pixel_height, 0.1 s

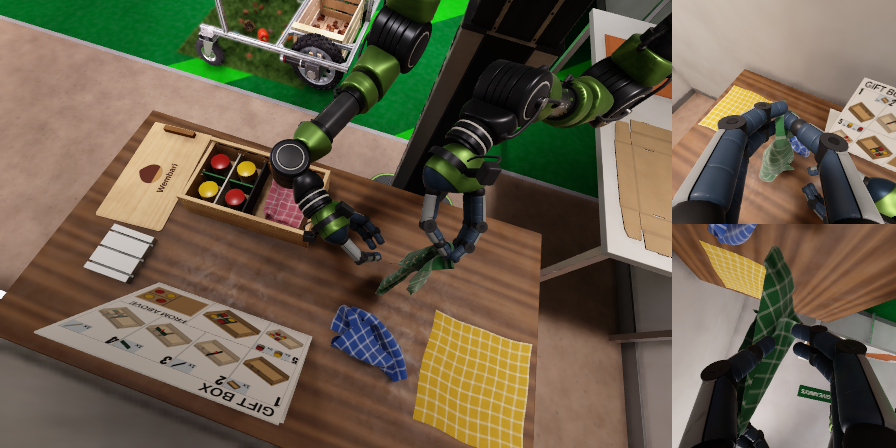R 119 578 211, 78 57 -25, 6 33 94, 18, tips 0 -18 145, 12 17 147, -12 17 147. L 199 417 153, 3 56 -83, -100 0 -3, 0, tips 0 3 146, 12 -4 146, -12 -6 147. Base. Camera 813, 6 91 41, 100 -7 0

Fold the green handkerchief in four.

R375251234521501492501t500500500i500500500m500500500 L448249396t500480488i500515493m500517492 B500500500
